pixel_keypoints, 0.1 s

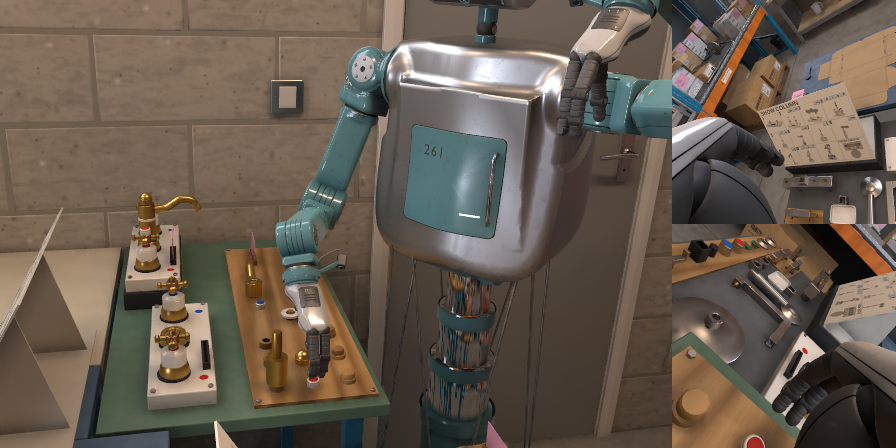R -37 243 1241, -3 94 34, 22 34 -92, 43, tips 15 18 125, 21 76 125, 4 76 126. L 311 -131 883, -3 94 34, 61 -25 75, 96, tips 15 12 123, 21 -106 124, 4 -106 125. Base. Camera 696, 3 -94 -34

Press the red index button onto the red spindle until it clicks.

R479626505475705501480729509t500505500i500495500m500495500 L760195500 B500500500
